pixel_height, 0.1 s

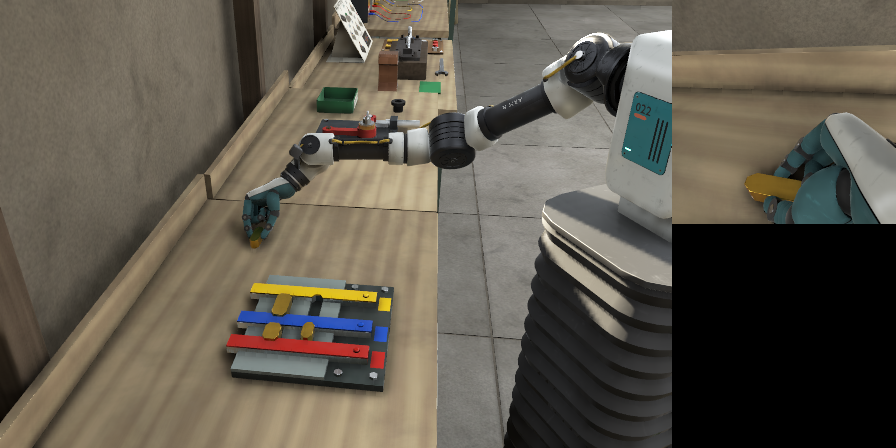R -188 703 1182, -14 72 -68, -98 0 20, 7, tips 15 30 124, 16 60 126, 7 44 65, -10 41 57, -22 41 52. Base. Camera 723, -1 50 87, 100 1 0

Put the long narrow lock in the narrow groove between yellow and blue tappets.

R256231021500500500493t502517494i503483494m500501498r500500500l500500499 B500500500
